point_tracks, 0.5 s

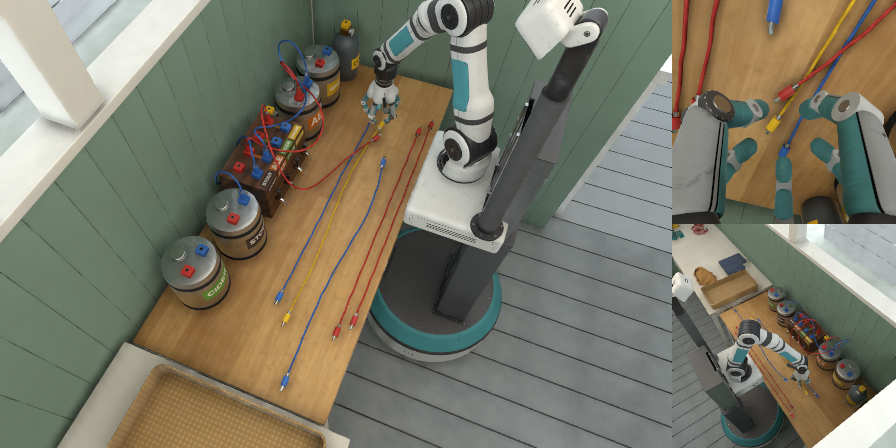R 157 -393 1699, -1 50 86, -61 -68 39, 57, tips 0 -37 147, 35 -11 146, 21 30 147, -22 29 146, -35 -11 146. Base. Camera 1395, 0 -51 -86
0: (382.2, 87.5, 1.596)
1: (386.2, 119.2, 1.684)
2: (372.1, 106.3, 1.714)
3: (0.000, -0.037, 0.147)
4: (0.035, -0.011, 0.146)
5: (0.021, 0.030, 0.147)
6: (-0.022, 0.029, 0.146)
7: (-0.035, -0.011, 0.146)
base: (0.000, 0.000, 0.000)

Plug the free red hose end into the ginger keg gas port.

0: (380.4, 95.1, 1.632)
1: (384.9, 125.6, 1.720)
2: (370.5, 113.2, 1.750)
3: (0.000, -0.036, 0.147)
5: (0.021, 0.030, 0.146)
6: (-0.021, 0.029, 0.146)
